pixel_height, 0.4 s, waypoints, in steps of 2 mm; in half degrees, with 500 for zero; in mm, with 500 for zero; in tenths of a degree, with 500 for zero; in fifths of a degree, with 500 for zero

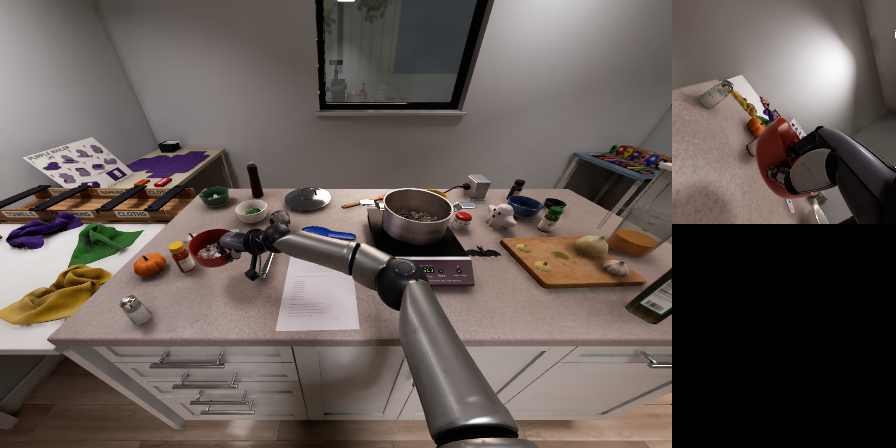R -302 439 454, -46 87 20, -84 -50 23, 0, tips 15 33 104, 17 43 106, 7 42 103, -11 40 102. Base. Head -19 35. Camera 1466, 0 58 81, 100 0 0

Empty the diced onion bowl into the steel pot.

R253235544494522507501t503539473i498474485m498492495r502493497 B500500500 E502500
